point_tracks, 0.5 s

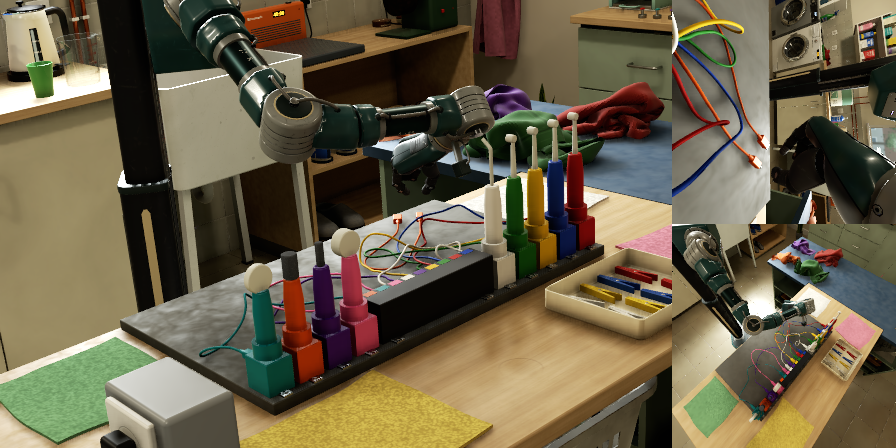R 149 -65 1981, 12 57 82, -99 4 11, 10, tips 15 29 125, 15 65 125, 7 43 74, -10 40 66, -22 39 60. Base. Camera 710, -8 -94 -34
0: (411.0, 148.5, 1.883)
1: (422.9, 188.0, 1.979)
2: (406.6, 188.8, 1.982)
3: (0.015, 0.029, 0.125)
4: (0.015, 0.065, 0.125)
5: (0.007, 0.043, 0.074)
6: (-0.010, 0.040, 0.066)
7: (-0.022, 0.039, 0.060)
base: (0.000, 0.000, 0.000)

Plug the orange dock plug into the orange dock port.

0: (415.2, 156.3, 1.898)
1: (425.6, 195.3, 1.995)
2: (409.4, 196.4, 1.997)
3: (0.015, 0.029, 0.124)
5: (0.007, 0.043, 0.073)
7: (-0.022, 0.039, 0.059)
